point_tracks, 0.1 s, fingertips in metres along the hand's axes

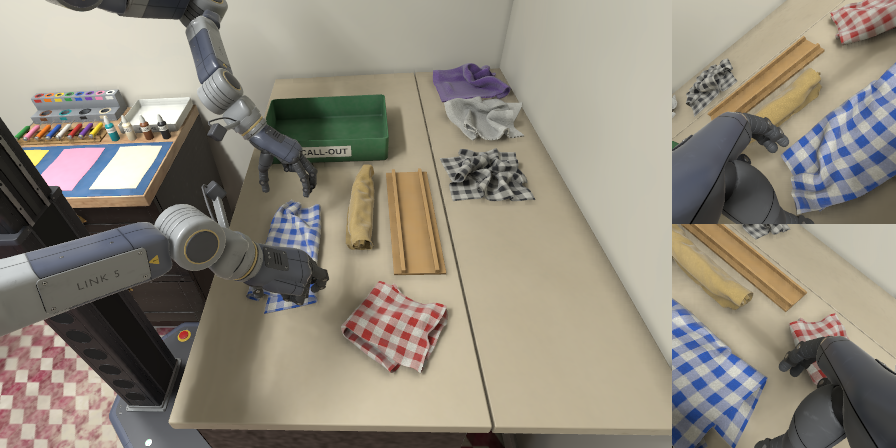R -84 107 703, -6 58 81, 98 -14 17, 77, tips 15 0 124, 24 91 125, 7 94 125, -10 40 66, -21 39 59. L -108 -78 909, 5 79 61, -98 -7 18, 79, tips 15 1 124, 24 -92 126, 6 -94 125, -10 -40 66, -21 -39 60. Base. Camera 641, -7 -72 -70
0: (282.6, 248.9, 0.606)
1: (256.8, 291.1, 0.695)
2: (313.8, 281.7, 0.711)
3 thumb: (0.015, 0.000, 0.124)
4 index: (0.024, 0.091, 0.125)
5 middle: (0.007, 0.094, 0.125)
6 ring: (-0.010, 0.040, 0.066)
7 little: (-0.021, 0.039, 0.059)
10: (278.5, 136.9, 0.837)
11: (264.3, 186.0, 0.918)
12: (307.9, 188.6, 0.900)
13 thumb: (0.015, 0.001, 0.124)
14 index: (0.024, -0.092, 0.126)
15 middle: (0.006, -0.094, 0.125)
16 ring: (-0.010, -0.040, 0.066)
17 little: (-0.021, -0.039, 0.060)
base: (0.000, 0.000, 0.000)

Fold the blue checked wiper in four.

0: (276.8, 246.6, 0.612)
1: (258.9, 287.9, 0.703)
2: (304.0, 281.0, 0.715)
3 thumb: (0.015, 0.012, 0.124)
4 index: (0.024, 0.079, 0.125)
5 middle: (0.007, 0.081, 0.125)
10: (278.2, 137.4, 0.838)
11: (268.2, 186.6, 0.918)
12: (303.3, 188.8, 0.903)
13 thumb: (0.015, -0.011, 0.124)
14 index: (0.024, -0.083, 0.125)
15 middle: (0.006, -0.082, 0.125)
